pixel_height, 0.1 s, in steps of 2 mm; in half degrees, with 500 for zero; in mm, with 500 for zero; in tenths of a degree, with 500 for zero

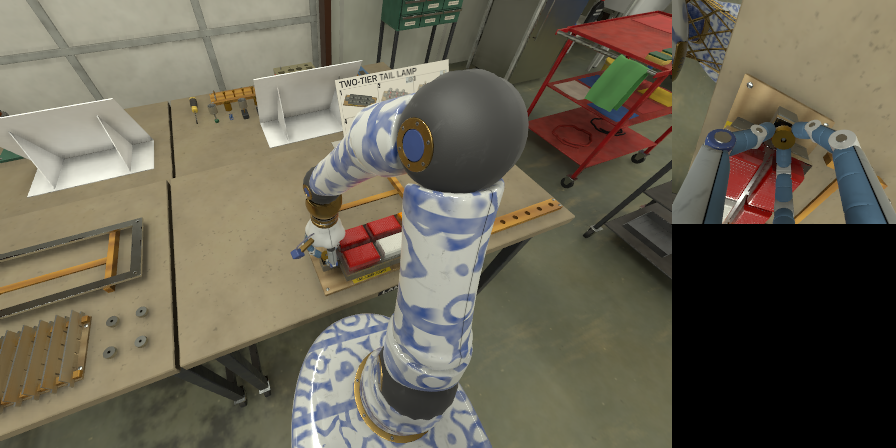R -25 628 385, 0 100 0, -35 0 94, 22, tips 0 -20 146, 17 9 146, -17 9 146. Base. Camera 1547, 0 79 61, 100 0 0

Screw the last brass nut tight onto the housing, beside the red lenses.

R325253460500557500485t500508497i491496496m510493495 B500500500
